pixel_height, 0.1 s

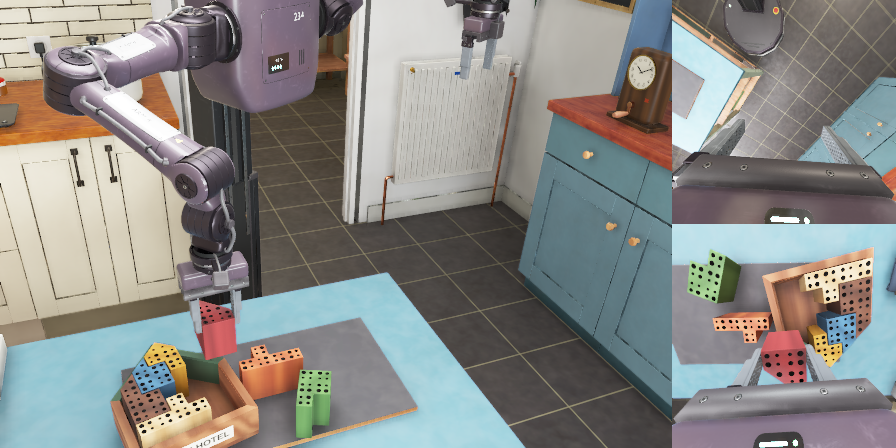R -189 677 822, 0 100 0, -91 0 -42, 58. L 346 373 1402, 0 100 0, 62 0 79, 110. Camera 869, 2 50 87, 100 -3 0

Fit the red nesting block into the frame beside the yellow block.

R203328184500486500489 L476068496500500500500
